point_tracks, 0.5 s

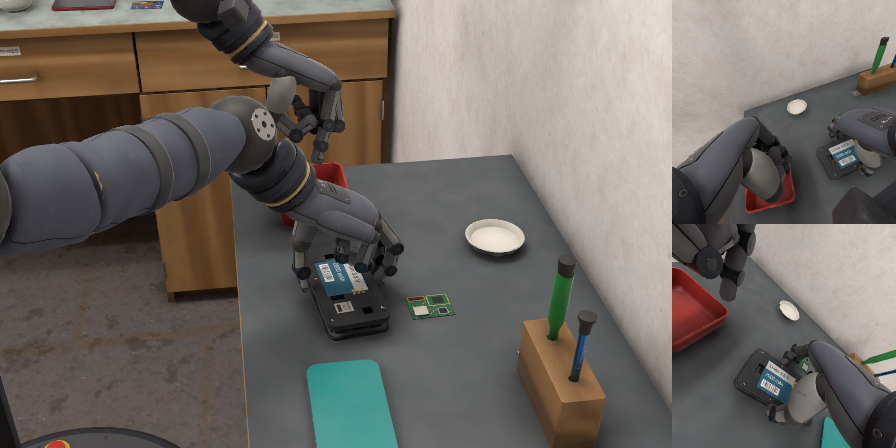R 6 56 965, 1 84 55, 97 -14 21, 64, tips 15 9 124, 24 87 125, 6 87 125, -10 43 56, -22 41 51. L -25 -82 1019, 9 96 25, -97 15 -21, 0, tips 21 -44 80, 17 -48 125, 6 -44 74, -10 -40 66, -22 -39 59. Base. Camera 1489, -1 -83 -56
0: (340.0, 179.7, 0.900)
1: (303.3, 280.0, 0.957)
2: (376.7, 268.2, 0.974)
3: (0.015, 0.009, 0.124)
4: (0.024, 0.087, 0.125)
5: (0.006, 0.087, 0.125)
6: (-0.010, 0.043, 0.056)
7: (-0.022, 0.041, 0.051)
10: (303.1, 47.5, 0.989)
11: (305.3, 153.5, 1.017)
12: (322.0, 151.3, 1.021)
13: (0.021, -0.044, 0.080)
14: (0.017, -0.048, 0.125)
15: (0.006, -0.044, 0.074)
16: (-0.010, -0.040, 0.066)
17: (-0.022, -0.039, 0.059)
base: (0.000, 0.000, 0.000)

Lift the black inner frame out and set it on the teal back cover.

0: (340.1, 171.1, 0.881)
1: (310.4, 276.2, 0.934)
2: (372.4, 266.7, 0.948)
3: (0.016, 0.020, 0.124)
4: (0.024, 0.081, 0.125)
5: (0.006, 0.081, 0.125)
6: (-0.010, 0.042, 0.056)
7: (-0.021, 0.040, 0.052)
10: (303.0, 47.4, 0.989)
11: (305.1, 153.5, 1.017)
12: (321.9, 151.2, 1.021)
13: (0.021, -0.044, 0.081)
14: (0.017, -0.049, 0.125)
15: (0.006, -0.044, 0.075)
